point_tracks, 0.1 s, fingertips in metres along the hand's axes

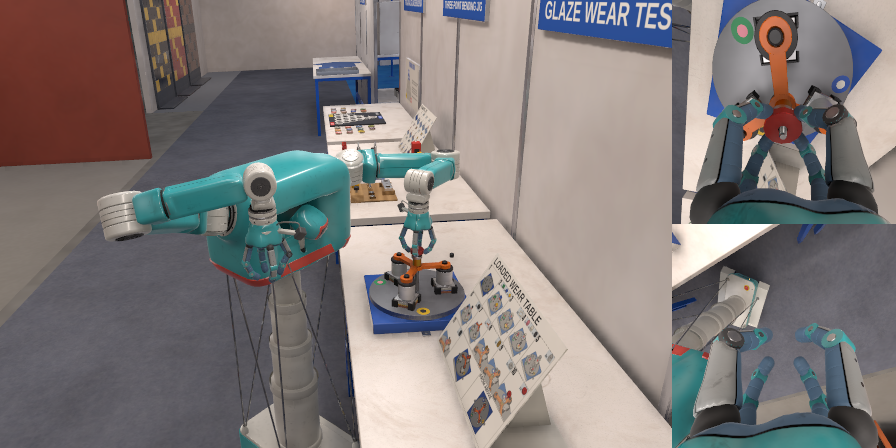R -151 108 1225, 4 92 39, -92 19 -35, 38, tips 0 -26 123, 26 0 123, 0 26 123, -25 0 123. L 243 76 1632, 4 91 40, 30 -40 87, 35, tips 0 24 122, 25 0 122, 0 -25 122, -23 0 123. Base. Camera 897, -4 -92 -38
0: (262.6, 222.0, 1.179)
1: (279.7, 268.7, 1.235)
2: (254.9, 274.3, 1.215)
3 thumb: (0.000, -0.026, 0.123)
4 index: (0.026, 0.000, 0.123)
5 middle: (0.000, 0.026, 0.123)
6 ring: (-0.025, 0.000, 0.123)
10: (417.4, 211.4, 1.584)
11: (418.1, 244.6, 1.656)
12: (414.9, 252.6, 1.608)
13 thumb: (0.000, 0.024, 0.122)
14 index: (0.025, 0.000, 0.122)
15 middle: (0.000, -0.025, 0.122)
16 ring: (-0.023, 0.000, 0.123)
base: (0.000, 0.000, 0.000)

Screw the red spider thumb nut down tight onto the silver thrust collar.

0: (262.6, 222.1, 1.179)
1: (279.7, 268.7, 1.235)
2: (255.0, 274.3, 1.215)
3 thumb: (0.000, -0.025, 0.123)
5 middle: (0.000, 0.025, 0.123)
10: (417.3, 211.2, 1.583)
11: (417.9, 245.5, 1.649)
12: (415.6, 251.4, 1.614)
13 thumb: (0.000, 0.011, 0.117)
14 index: (0.006, 0.000, 0.114)
15 middle: (0.000, -0.006, 0.114)
16 ring: (-0.005, 0.000, 0.114)
